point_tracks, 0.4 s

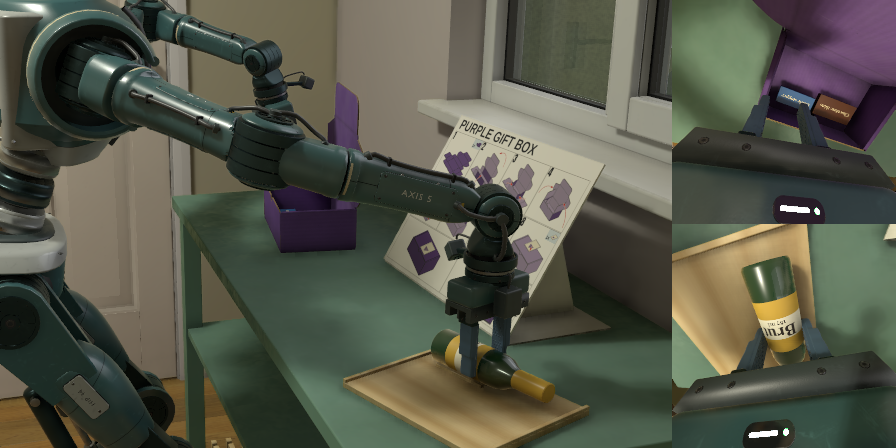R 198 184 1315, -2 96 27, 78 -16 60, 47. L -101 -139 2023, 21 91 36, 33 28 -90, 40. Base. Camera 581, 2 -96 -28
0: (488.4, 275.5, 1.282)
1: (465.0, 366.5, 1.295)
2: (499.8, 354.5, 1.335)
10: (272.3, 99.8, 1.980)
11: (290.4, 158.6, 1.996)
12: (282.0, 152.3, 2.050)
base: (0.000, 0.000, 0.000)

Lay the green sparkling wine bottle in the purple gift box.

0: (489.5, 259.9, 1.278)
1: (468.9, 350.5, 1.293)
2: (498.5, 340.6, 1.328)
